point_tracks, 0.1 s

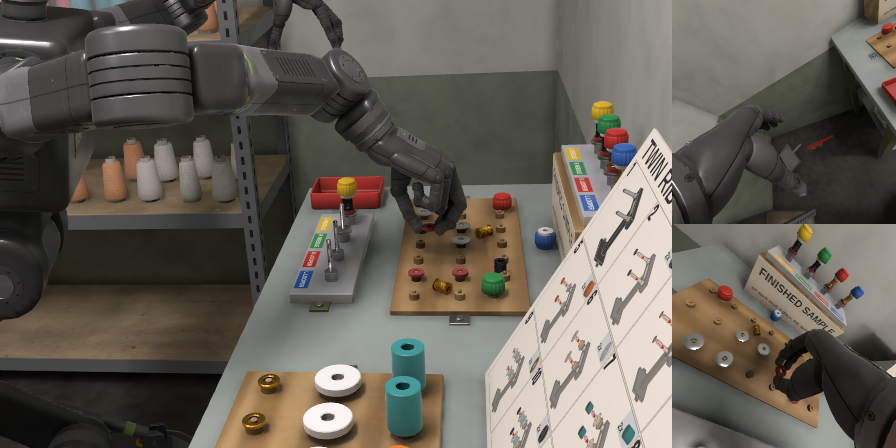R 121 -1 1141, 11 92 38, 98 -4 -17, 14, tips 15 33 123, 24 61 125, 6 62 125, -10 40 60, -21 41 54. L -57 -315 1563, 7 92 39, -99 11 -8, 96, tips 15 12 123, 21 -106 124, 4 -106 125, -13 -107 122, -28 -104 102. Base. Camera 508, -7 -92 -39
0: (420.9, 134.6, 1.095)
1: (414.3, 222.8, 1.144)
2: (440.3, 221.6, 1.138)
3: (0.015, 0.033, 0.123)
4: (0.024, 0.061, 0.125)
5: (0.006, 0.062, 0.125)
6: (-0.010, 0.040, 0.060)
7: (-0.021, 0.041, 0.054)
10: (297.8, -21.0, 1.517)
11: (271.3, 50.7, 1.558)
12: (335.5, 44.8, 1.568)
13: (0.015, 0.012, 0.123)
14: (0.021, -0.106, 0.124)
15: (0.004, -0.106, 0.125)
16: (-0.013, -0.107, 0.122)
17: (-0.028, -0.104, 0.102)
base: (0.000, 0.000, 0.000)

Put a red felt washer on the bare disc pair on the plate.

0: (380.1, 117.0, 1.115)
1: (380.4, 204.2, 1.162)
2: (395.4, 203.5, 1.159)
3: (0.016, 0.043, 0.120)
4: (0.023, 0.056, 0.124)
5: (0.006, 0.057, 0.123)
6: (-0.010, 0.041, 0.057)
7: (-0.021, 0.041, 0.052)
10: (297.8, -21.1, 1.517)
11: (271.3, 50.7, 1.558)
12: (335.5, 44.7, 1.568)
